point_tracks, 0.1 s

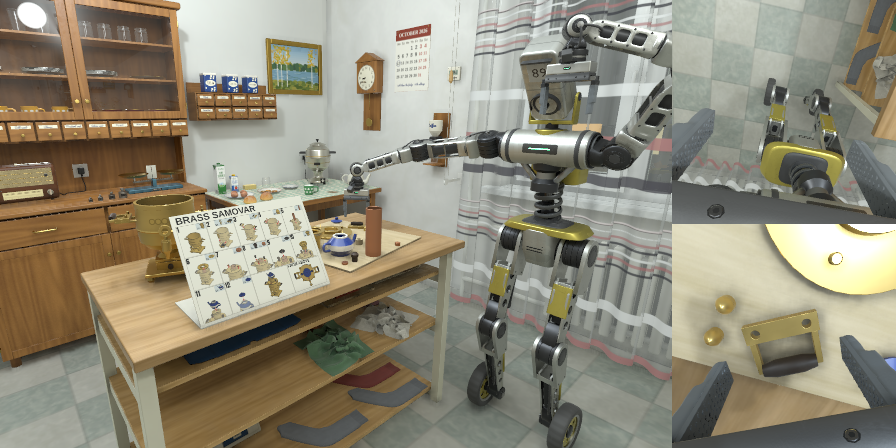R 94 -44 1839, 0 96 27, -99 -4 14, 90. L 636 -317 1102, 1 96 27, -62 -20 76, 110. Base. Camera 524, -1 -96 -27
0: (355.6, 187.9, 1.807)
1: (367.3, 213.8, 1.831)
2: (343.6, 213.1, 1.847)
10: (570.8, 62.5, 1.070)
11: (540.6, 109.1, 1.152)
12: (590.2, 108.5, 1.053)
base: (0.000, 0.000, 0.000)

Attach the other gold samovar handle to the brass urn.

0: (355.5, 193.4, 1.803)
1: (367.2, 219.3, 1.828)
2: (343.5, 218.5, 1.843)
